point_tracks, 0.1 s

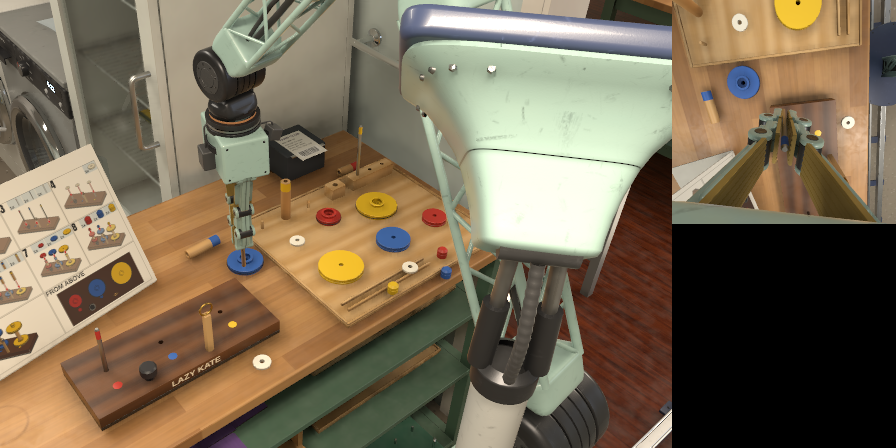R -174 21 1336, -2 78 63, 42 58 -70, 6. Base. Camera 1012, 4 -79 -62
0: (236.9, 181.6, 1.261)
1: (238.6, 230.2, 1.345)
2: (243.2, 238.5, 1.327)
base: (0.000, 0.000, 0.000)

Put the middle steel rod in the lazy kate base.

0: (211.9, 199.4, 1.234)
1: (214.6, 249.4, 1.315)
2: (218.0, 256.1, 1.301)
